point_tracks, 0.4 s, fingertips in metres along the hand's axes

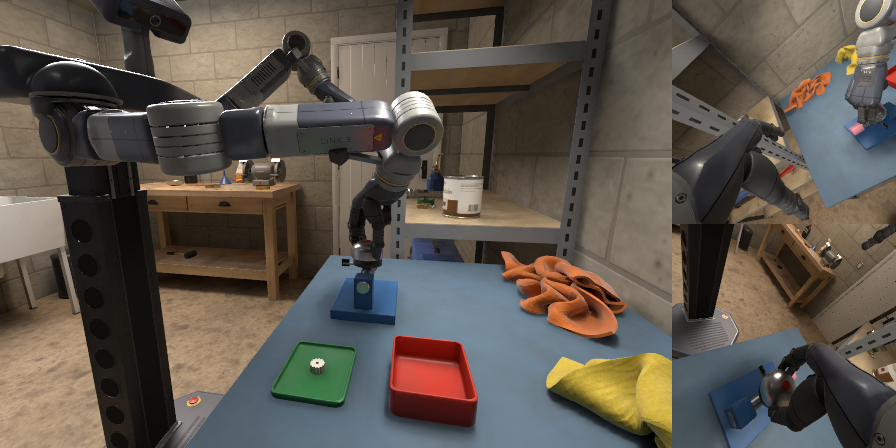R 58 42 588, 1 98 21, -33 -20 92, 50, tips 14 15 124, 25 80 125, 7 80 125, -10 43 56, -22 42 51. L 14 -202 773, 1 98 21, -98 -3 19, 96, tips 15 12 123, 23 -106 124, 6 -106 125, -10 -40 66, -21 -39 60. Base. Camera 279, -1 -98 -21
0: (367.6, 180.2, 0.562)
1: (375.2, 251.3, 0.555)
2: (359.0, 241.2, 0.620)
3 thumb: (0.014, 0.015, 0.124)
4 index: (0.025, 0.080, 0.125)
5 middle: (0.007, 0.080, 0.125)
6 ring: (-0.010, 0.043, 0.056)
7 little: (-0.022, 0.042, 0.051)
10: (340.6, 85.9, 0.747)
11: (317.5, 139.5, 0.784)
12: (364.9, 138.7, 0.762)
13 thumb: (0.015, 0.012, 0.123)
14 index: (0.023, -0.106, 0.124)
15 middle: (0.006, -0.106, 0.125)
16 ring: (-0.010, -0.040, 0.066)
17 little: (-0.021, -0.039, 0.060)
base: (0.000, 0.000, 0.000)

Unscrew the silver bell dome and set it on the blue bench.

0: (373.0, 157.8, 0.546)
1: (376.9, 229.9, 0.546)
2: (367.0, 223.2, 0.598)
3 thumb: (0.017, 0.045, 0.116)
4 index: (0.023, 0.063, 0.123)
5 middle: (0.007, 0.065, 0.121)
7 little: (-0.021, 0.041, 0.052)
10: (340.5, 85.9, 0.747)
11: (318.6, 139.4, 0.783)
12: (363.4, 138.7, 0.763)
13 thumb: (0.015, 0.000, 0.125)
14 index: (0.023, -0.099, 0.126)
15 middle: (0.006, -0.103, 0.125)
16 ring: (-0.010, -0.040, 0.065)
